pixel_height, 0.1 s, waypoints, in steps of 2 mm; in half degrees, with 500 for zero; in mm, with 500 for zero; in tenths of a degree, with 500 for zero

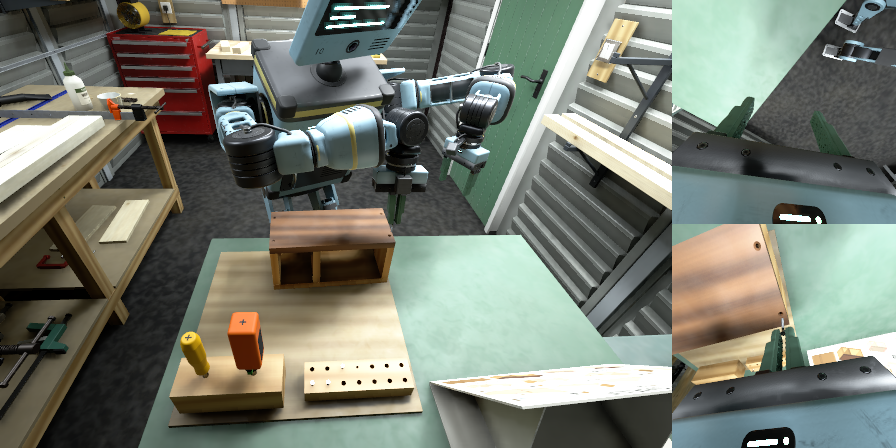R 157 449 589, 2 98 -20, 100 0 7, 6. L 361 464 782, 0 100 0, -51 0 86, 80. Base. Camera 1461, 3 63 78, 100 -4 0

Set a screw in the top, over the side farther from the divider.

R393218504501500500494 L454183498500500499500 B500500500
